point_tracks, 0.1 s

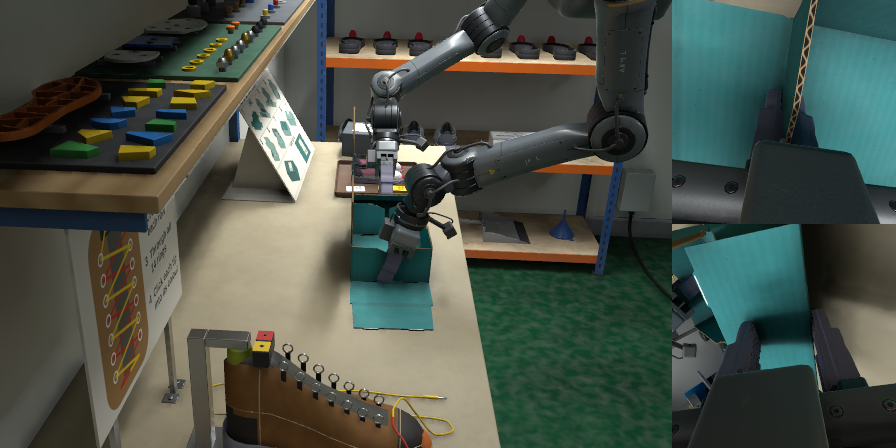R 117 -65 1748, -3 92 -38, 0 38 92, 46. L 101 104 1521, -33 85 40, 4 -41 91, 6. Base. Camera 739, 1 -91 -41
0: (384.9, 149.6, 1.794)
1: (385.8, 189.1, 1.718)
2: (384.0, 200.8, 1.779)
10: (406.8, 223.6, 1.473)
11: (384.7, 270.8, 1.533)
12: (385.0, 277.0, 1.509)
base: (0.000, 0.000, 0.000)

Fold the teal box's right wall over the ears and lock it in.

0: (386.0, 145.7, 1.760)
1: (387.0, 188.2, 1.691)
2: (385.3, 198.3, 1.753)
10: (409.3, 228.8, 1.478)
11: (387.4, 276.5, 1.535)
12: (387.6, 281.2, 1.517)
